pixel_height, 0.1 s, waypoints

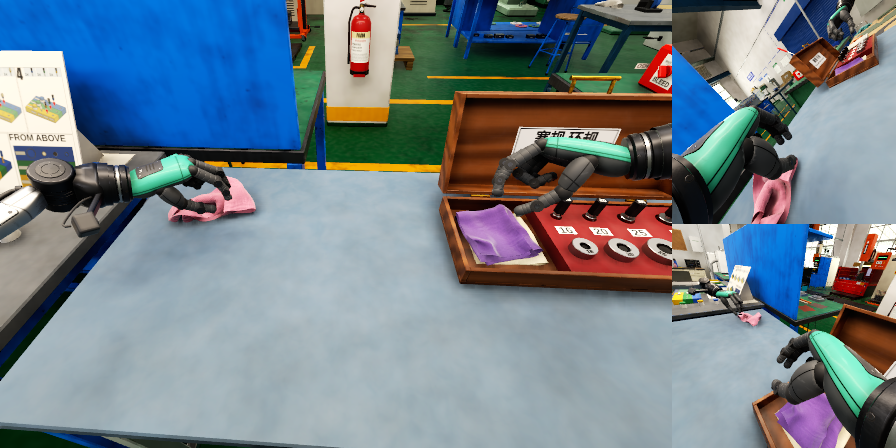R 262 284 347, -61 77 -17, -55 -27 79, 26, tips 15 26 124, 23 68 125, 6 67 125, -10 40 66, -22 39 59. L -229 354 433, 49 82 29, -70 57 -43, 24, tips 15 -27 124, 24 -66 125, 6 -66 125, -10 -40 66, -21 -39 59. Base. Head 4 36. Camera 444, -1 70 72, 100 1 0

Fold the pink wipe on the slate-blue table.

R509197164495506504500t500500500i500500500m500500500r500499499l500500500 L215198087499499502499t500500500i501500501m500499500r500500500l500501500 B500500500 E499499
